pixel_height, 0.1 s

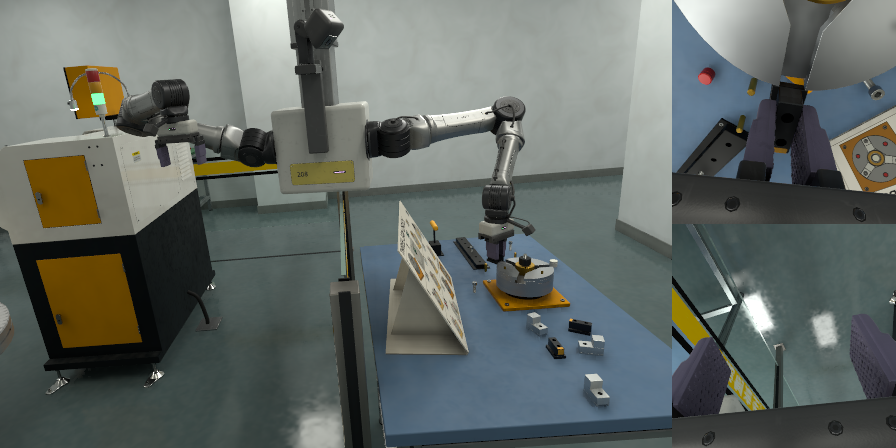R -429 165 1210, 0 100 0, -99 0 14, 94. L 437 530 1263, 0 100 0, -87 0 -50, 16. Base. Camera 628, -3 30 95, 100 9 0

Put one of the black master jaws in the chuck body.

L495252099500500500484
